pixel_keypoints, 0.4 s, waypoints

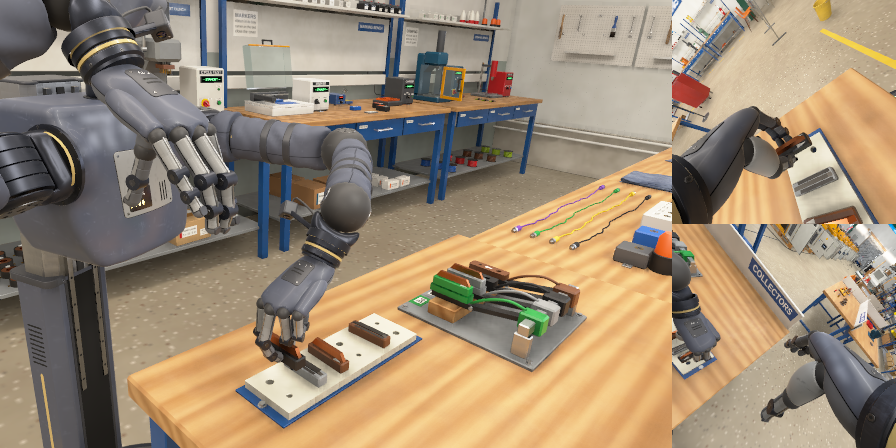R -158 -19 522, -6 94 34, 92 18 -34, 96, tips 15 -12 123, 21 106 124, 4 106 125, -13 107 122, -28 104 102. L -78 177 750, -6 94 33, 67 -21 72, 15, tips 15 -31 124, 23 -61 125, 7 -61 125, -10 -40 60, -21 -40 54. Base. Camera 1392, 6 -94 -34

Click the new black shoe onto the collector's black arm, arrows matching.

R338288501 L495506553491612546487620555t502481493i498511496m499510496r500499497l500499497 B500500500
